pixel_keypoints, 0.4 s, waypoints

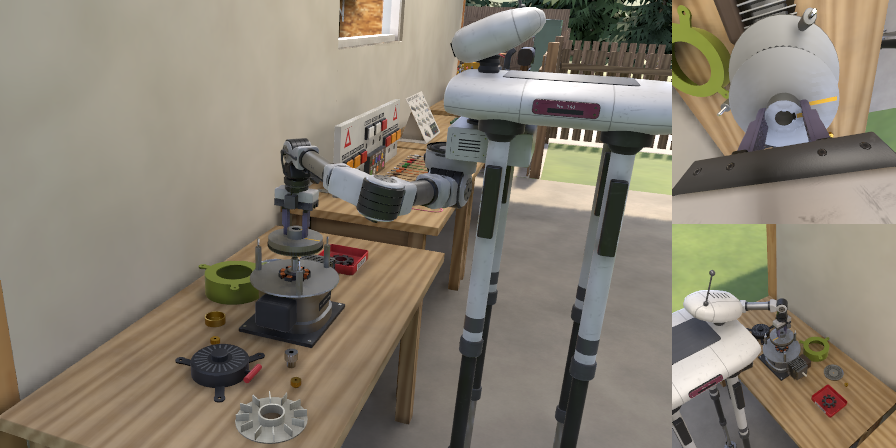R -110 20 1675, -4 94 33, 94 15 -31, 44. Base. Camera 850, 3 -94 -33

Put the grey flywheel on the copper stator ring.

R459464506450524505468528507 B500500500
